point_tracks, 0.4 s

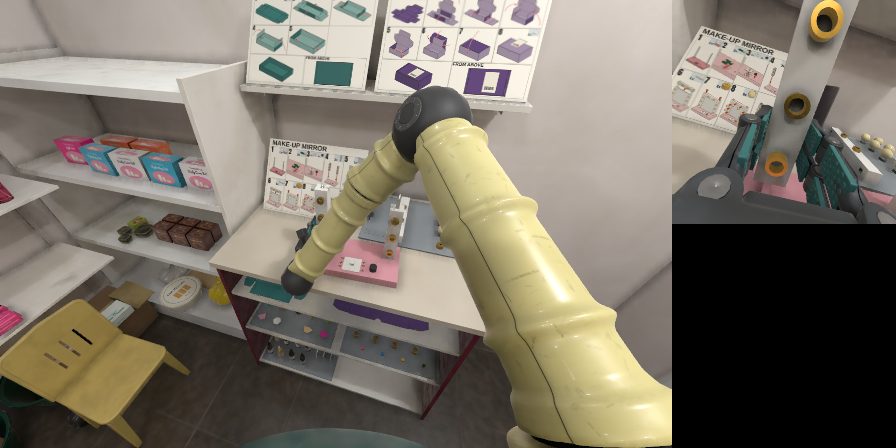R -44 5 866, 25 -61 75, 97 16 -19, 39. Base. Camera 677, 0 -78 -63
0: (310.0, 249.5, 0.776)
1: (313.1, 223.2, 0.872)
2: (330.3, 226.0, 0.861)
base: (0.000, 0.000, 0.000)

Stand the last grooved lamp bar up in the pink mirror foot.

0: (311.0, 258.4, 0.800)
1: (319.3, 232.8, 0.893)
2: (324.9, 233.8, 0.889)
